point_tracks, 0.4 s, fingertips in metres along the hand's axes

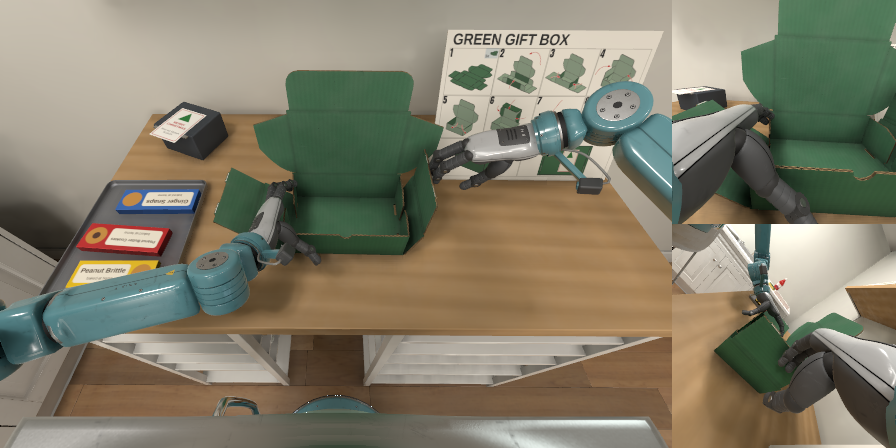R 211 -80 530, -32 39 86, -94 -22 -25, 45, tips 15 17 125, 21 77 125, 4 77 125. L -53 -6 572, 66 7 75, 33 87 -38, 96, tips 15 37 105, 21 -130 107, 4 -131 108. Base. Head 0 54. Camera 509, 0 -58 -81
0: (505.8, 136.2, 0.427)
1: (466.0, 183.4, 0.539)
2: (435.8, 174.1, 0.522)
3 thumb: (0.015, 0.017, 0.125)
4 index: (0.021, 0.077, 0.125)
5 middle: (0.004, 0.077, 0.125)
10: (255.1, 213.9, 0.482)
11: (316.9, 246.4, 0.550)
12: (299.4, 195.4, 0.594)
13 thumb: (0.015, 0.037, 0.105)
14 index: (0.021, -0.130, 0.107)
15 middle: (0.004, -0.131, 0.108)
base: (0.000, 0.000, 0.000)
head: (0.000, 0.950)

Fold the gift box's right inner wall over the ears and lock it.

0: (447.4, 137.6, 0.427)
1: (424.1, 182.8, 0.541)
2: (391.3, 175.1, 0.527)
3 thumb: (0.015, 0.016, 0.125)
5 middle: (0.004, 0.078, 0.125)
10: (255.1, 213.9, 0.483)
11: (316.9, 246.5, 0.550)
12: (299.4, 195.7, 0.594)
13 thumb: (0.015, 0.039, 0.103)
14 index: (0.020, -0.128, 0.108)
15 middle: (0.005, -0.129, 0.108)
